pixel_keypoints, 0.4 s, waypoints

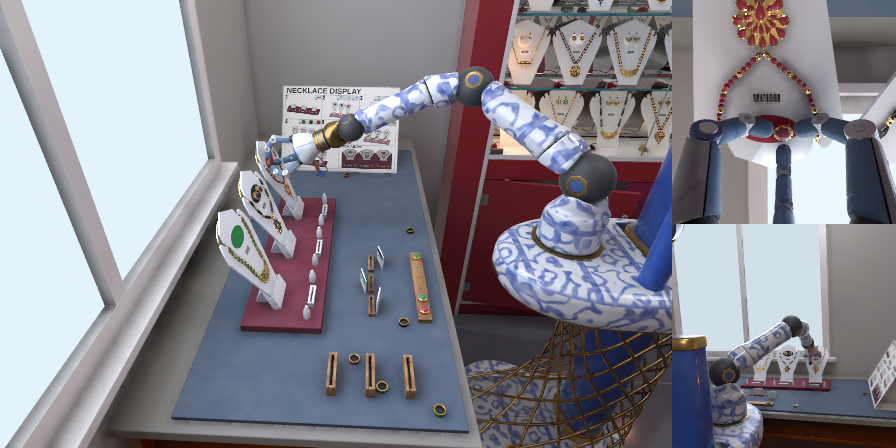R -186 -174 1248, -90 34 28, -27 9 -96, 27, tips 0 -22 133, 18 10 133, -18 10 133. Base. Camera 1602, -1 -84 -55

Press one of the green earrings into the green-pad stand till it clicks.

R489380483457409491449409485t500497500i503502500m498502499 B500500500
